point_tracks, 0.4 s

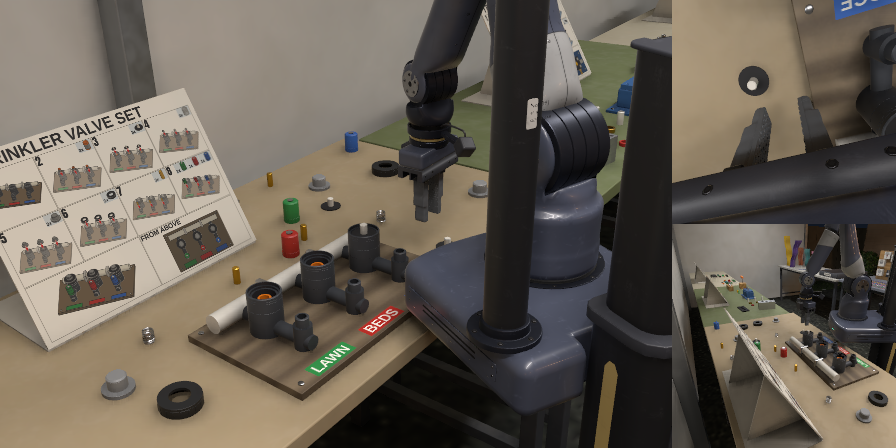R 155 -24 1301, 4 90 44, -62 37 -69, 30. Base. Camera 646, -5 -89 -44
0: (428.1, 141.4, 1.248)
1: (435.1, 203.6, 1.318)
2: (419.1, 214.1, 1.284)
base: (0.000, 0.000, 0.000)

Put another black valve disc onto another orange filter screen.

0: (448.2, 157.2, 1.277)
1: (454.5, 217.0, 1.348)
2: (439.3, 227.8, 1.314)
